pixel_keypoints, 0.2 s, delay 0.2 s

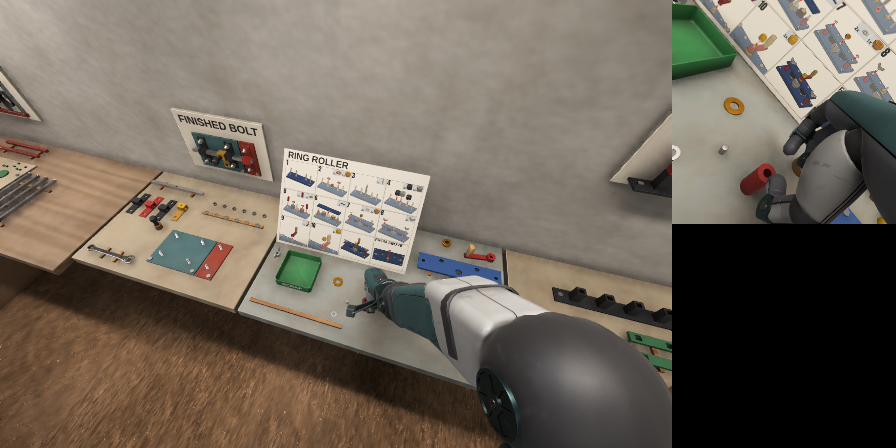R 83 193 775, -10 65 75, 0 -76 66, 14, tips 17 27 107, 17 67 108, 6 44 74. Base. Head 66 49. Camera 773, 0 -66 -76

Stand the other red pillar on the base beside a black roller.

R540574504530616507530603500t500499500i500499501m500500500 B500500500 E499500
